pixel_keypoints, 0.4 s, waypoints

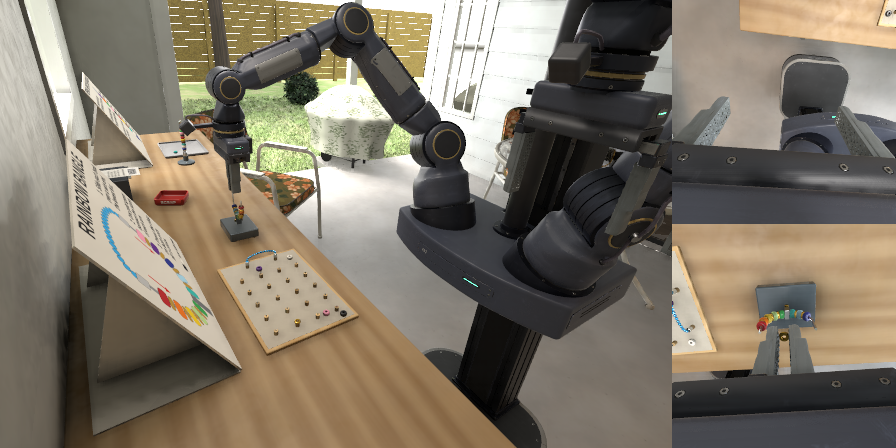R -237 -88 870, -4 88 47, -53 -42 74, 10. L 253 -27 420, -5 88 47, -53 -42 74, 110. Base. Camera 466, 5 -88 -47

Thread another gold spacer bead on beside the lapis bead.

R390365537396440540393436530 L762296501672434500784499500 B500500500
